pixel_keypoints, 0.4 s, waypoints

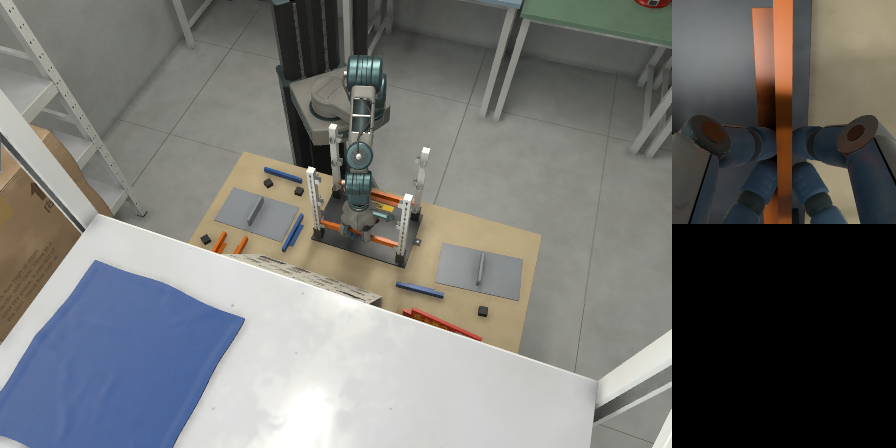R 74 27 1616, 5 53 85, -92 36 -17, 17, tips 0 -17 157, 18 0 158, 0 19 157, -17 0 158. Base. Camera 1481, -4 -53 -85

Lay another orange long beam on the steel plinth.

R521476487531502489512513487t500486500i514500499m500514500r485500499 B500500500
